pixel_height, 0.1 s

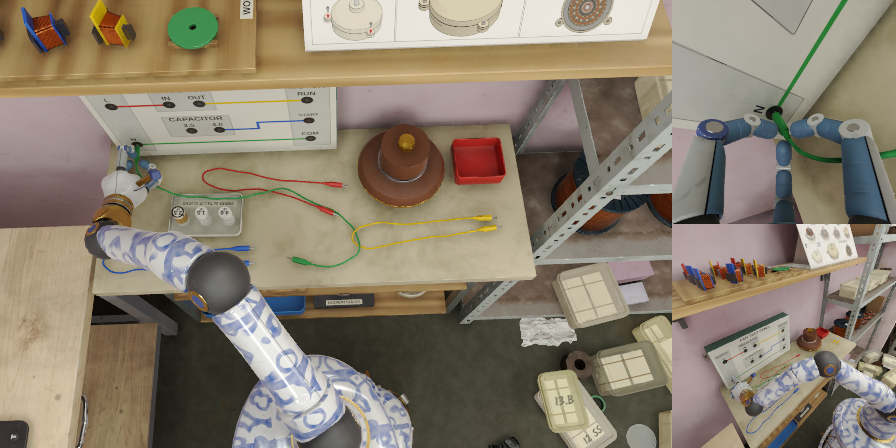R -451 1075 577, -4 41 91, 2 91 -41, 17, tips 0 -16 132, 14 8 133, -14 8 132. Base. Camera 1129, 0 93 36, 100 1 0

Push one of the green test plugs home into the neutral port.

R135158054500500500494t500504500i496498500m503498500 B500500500
